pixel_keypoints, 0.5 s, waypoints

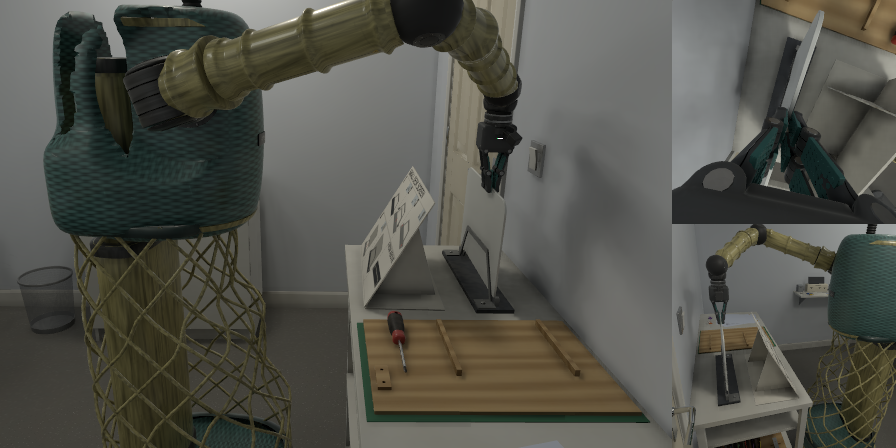R 381 -100 1302, -1 93 36, -100 0 -1, 5. Base. Camera 568, 1 -95 -30

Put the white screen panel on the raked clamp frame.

R658371499656443498649443498
